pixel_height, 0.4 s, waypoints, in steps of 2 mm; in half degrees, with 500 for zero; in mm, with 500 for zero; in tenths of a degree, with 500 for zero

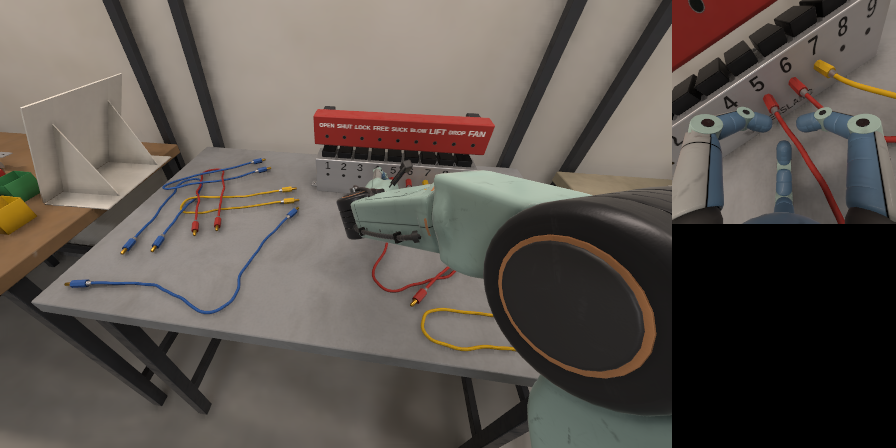R 141 399 580, 39 39 83, 40 74 -54, 30, tips 0 -23 133, 20 12 132, -20 12 133. Base. Camera 1318, 0 66 75, 100 0 0

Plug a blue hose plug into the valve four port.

R380197470500500500499t500500500i500500500m500500500 B500500500
